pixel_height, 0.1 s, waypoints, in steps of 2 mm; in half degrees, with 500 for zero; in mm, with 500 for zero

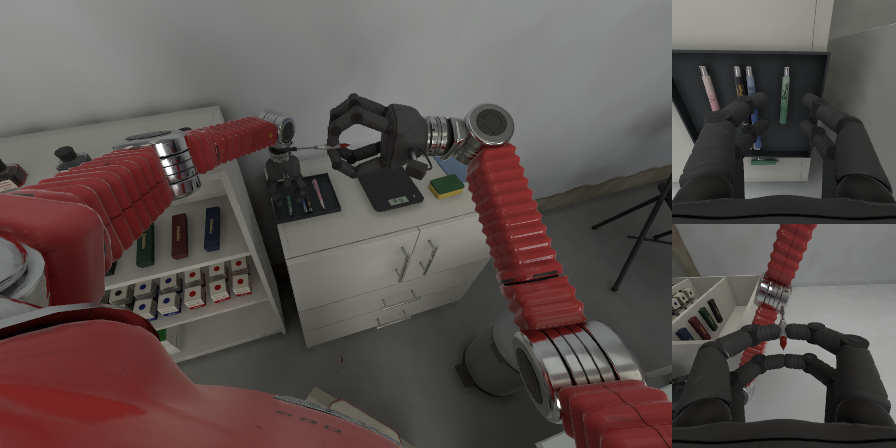R -16 265 384, -100 0 -4, 0 -100 1, 2, tips 18 -9 130, 18 9 131, -18 6 129, -18 -6 129. L -146 645 643, 0 100 0, -97 0 -25, 40, tips 19 29 151, 18 -27 151, -18 -27 151, -18 27 151. Camera 1490, 0 77 64, 100 0 0

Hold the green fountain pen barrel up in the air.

R325138612501501500498t500508495i500487492m500491494r500509494 L287195422500499500551t500528500i500470500m500470500r500530500
